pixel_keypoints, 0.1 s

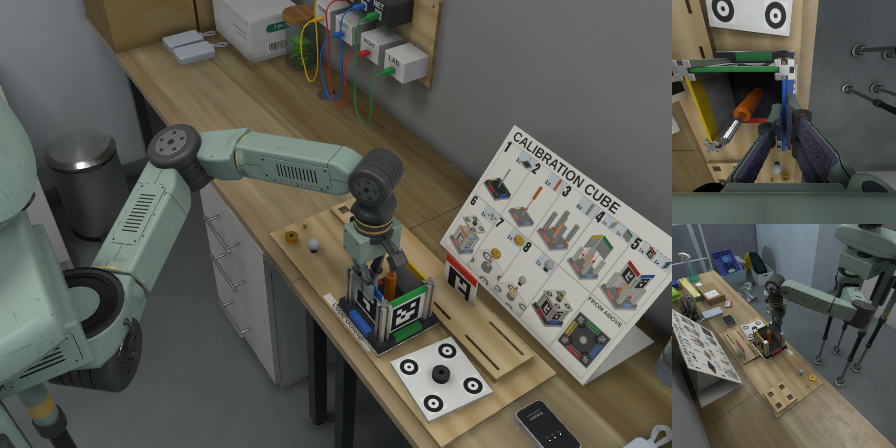R 59 109 1133, -1 74 68, -85 35 -39, 3. Base. Camera 985, 1 -73 -68

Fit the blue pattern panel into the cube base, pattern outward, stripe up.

R535525508535594507527599509
